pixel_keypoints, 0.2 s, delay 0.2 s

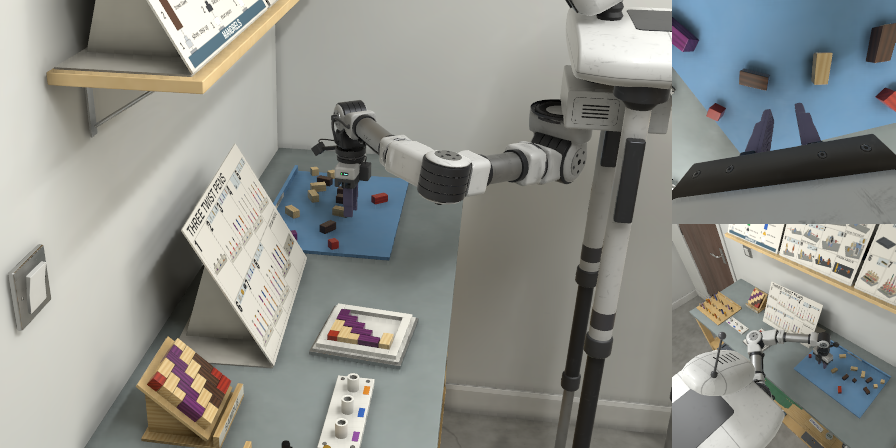R 34 -37 2095, 0 91 42, 27 -40 88, 31. Base. Camera 1780, 1 -90 -43

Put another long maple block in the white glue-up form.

R511391525505466526514456524 B500500500
